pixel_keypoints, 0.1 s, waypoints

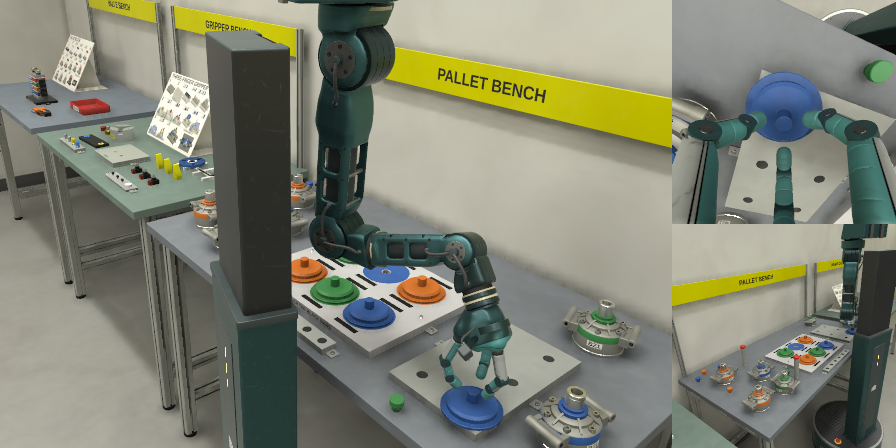R 251 283 1093, -2 91 41, -48 -37 79, 46, tips 0 -31 152, 27 16 152, -27 16 152. Base. Camera 764, 2 -91 -41

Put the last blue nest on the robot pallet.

R643666509646762514626737504t500508500i494497500m507496500 B500500500
